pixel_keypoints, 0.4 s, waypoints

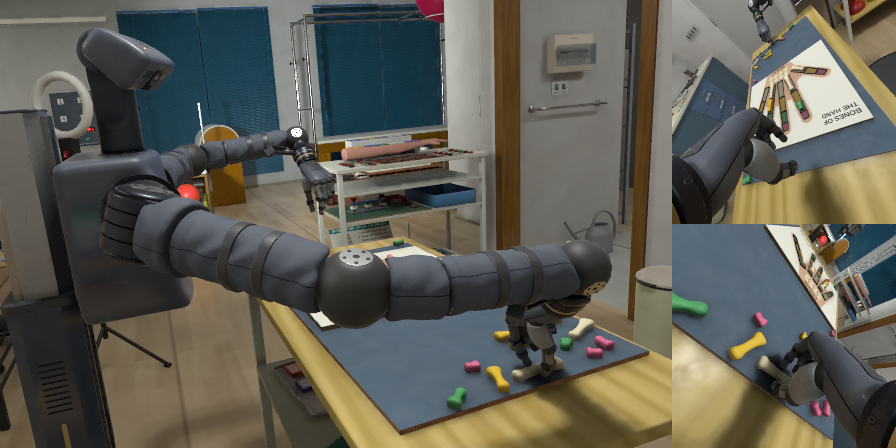R 319 224 858, 26 92 30, -41 -17 90, 13, tips 15 28 124, 15 67 125, 7 44 74, -10 41 66, -21 39 59. L -55 -43 1531, 8 97 23, -56 -15 82, 20, tips 15 -23 125, 15 -71 126, 7 -44 74, -10 -41 66, -21 -39 60. Base. Camera 463, -8 -97 -23

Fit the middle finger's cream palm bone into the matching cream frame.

R686609500703712504692702497t500505500i500495500m500500500r500500500l500500500 L476413500477475498482477502t500500500i499499500m500500500r500500500l500500500 B500500500
